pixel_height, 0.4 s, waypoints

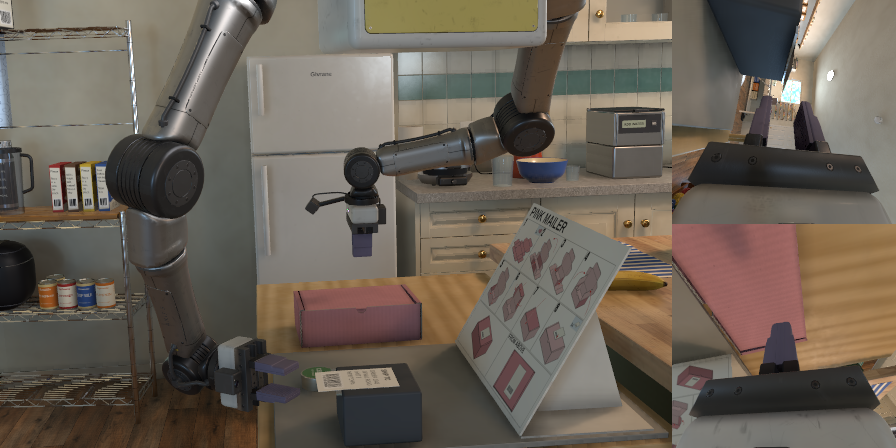R 43 342 1650, -1 99 11, -11 -11 99, 0. L -85 421 1122, 85 0 -52, -1 -100 0, 30. Base. Camera 506, -1 17 99, 100 3 0

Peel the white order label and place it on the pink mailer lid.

R361249163500500500501 L310381085500499500499 B500499500
